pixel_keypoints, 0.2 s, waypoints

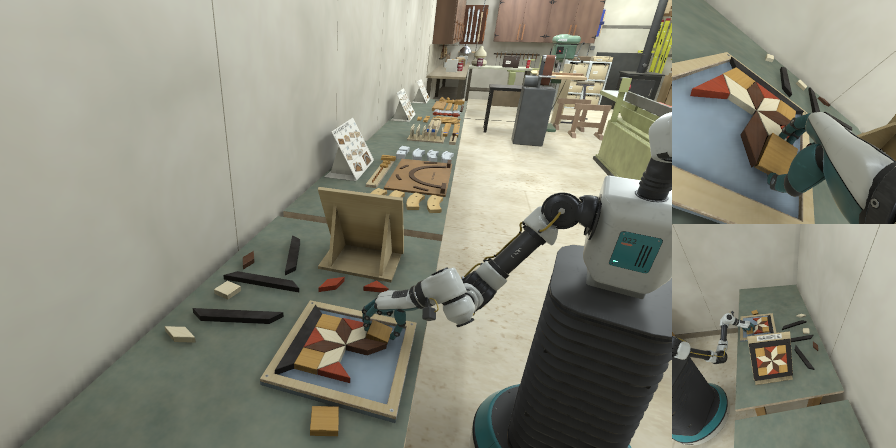R 116 278 1049, -23 85 47, -91 -36 19, 53, tips 15 12 124, 24 80 126, 6 80 125, -10 43 56, -22 42 51. Base. Camera 745, 1 -90 -43

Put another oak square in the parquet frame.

R556606500553664502532650499t501515498i499492499m500493499r500500500l500500500 B500500500
